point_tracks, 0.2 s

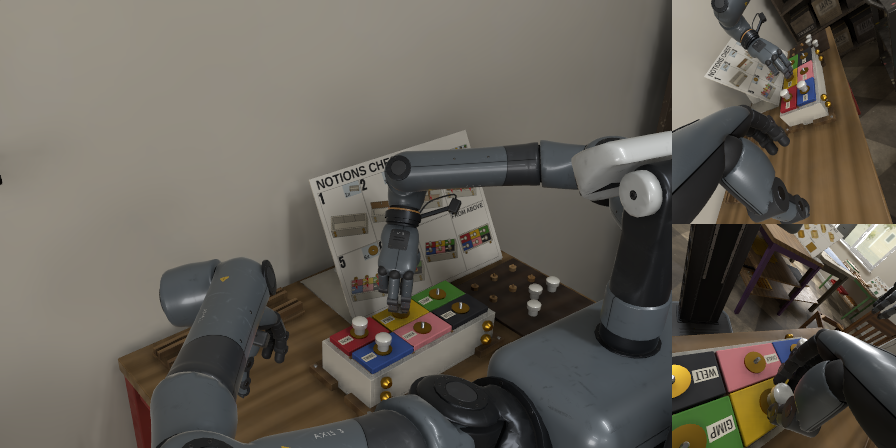R 121 139 1393, -1 86 50, -25 48 -84, 20, tips 16 26 123, 25 62 125, 6 63 125, -14 43 57. L -110 207 1096, 0 86 50, -43 45 -78, 66, tips 17 -6 124, 27 -88 125, 6 -88 125, -13 -40 67. Base. Camera 936, 0 -87 -50
0: (404.9, 243.0, 1.332)
1: (403.3, 292.9, 1.410)
2: (399.4, 305.5, 1.376)
3: (0.016, 0.026, 0.123)
4: (0.025, 0.062, 0.125)
5: (0.006, 0.063, 0.125)
6: (-0.014, 0.043, 0.057)
10: (253.6, 299.7, 1.035)
11: (242.2, 386.3, 1.063)
12: (272.9, 350.4, 1.129)
13: (0.017, -0.006, 0.124)
14: (0.027, -0.088, 0.125)
15: (0.006, -0.088, 0.125)
16: (-0.013, -0.040, 0.067)
base: (0.000, 0.000, 0.000)

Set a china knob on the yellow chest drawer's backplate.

0: (404.8, 244.1, 1.334)
1: (402.5, 296.1, 1.405)
2: (400.0, 304.2, 1.383)
3: (0.017, 0.035, 0.122)
4: (0.025, 0.056, 0.123)
5: (0.006, 0.060, 0.124)
6: (-0.013, 0.043, 0.057)
10: (253.6, 299.7, 1.035)
11: (242.2, 386.3, 1.062)
12: (272.9, 350.3, 1.129)
14: (0.028, -0.088, 0.125)
